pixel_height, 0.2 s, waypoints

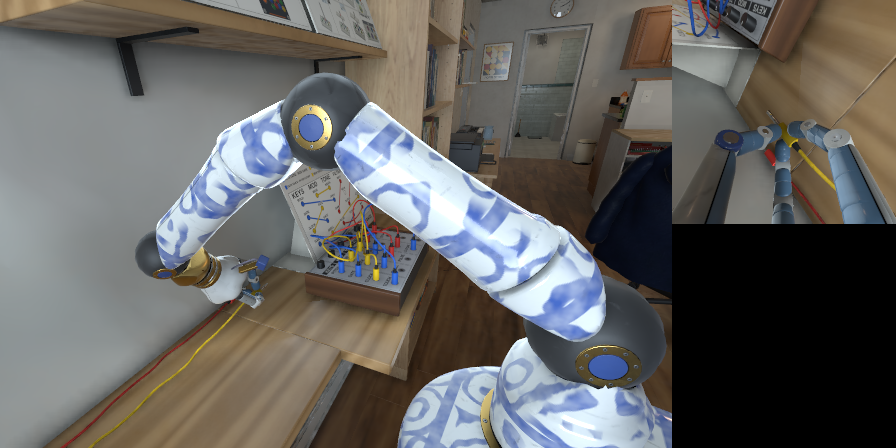R -196 399 588, 28 72 63, -30 69 -65, 11, tips 0 -12 145, 14 6 146, -13 5 146. Base. Camera 459, -2 39 92, 100 4 0

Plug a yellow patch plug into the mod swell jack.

R257283083491506510489i496500499m504499498 B500500500
